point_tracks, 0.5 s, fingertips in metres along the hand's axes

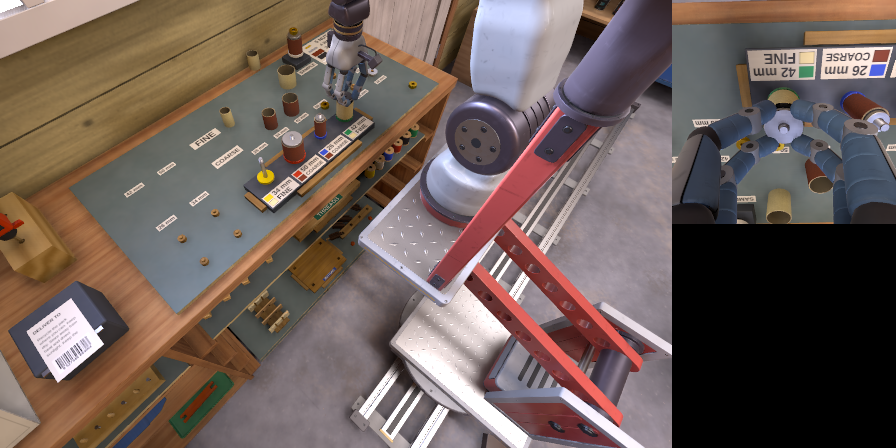R 23 -320 778, -1 50 87, -66 64 -38, 12, tips 19 -14 144, 18 14 145, -18 14 145, -18 -14 144. Base. Camera 1444, 1 -49 -87
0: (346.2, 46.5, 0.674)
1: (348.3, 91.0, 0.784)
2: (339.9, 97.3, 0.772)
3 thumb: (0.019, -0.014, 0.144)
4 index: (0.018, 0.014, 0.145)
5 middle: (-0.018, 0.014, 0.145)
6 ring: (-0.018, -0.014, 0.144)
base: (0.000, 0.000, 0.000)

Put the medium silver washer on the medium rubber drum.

0: (346.3, 46.7, 0.675)
1: (348.7, 90.8, 0.785)
2: (339.6, 97.7, 0.772)
3 thumb: (0.019, -0.015, 0.145)
4 index: (0.018, 0.015, 0.145)
5 middle: (-0.018, 0.016, 0.145)
6 ring: (-0.018, -0.016, 0.144)
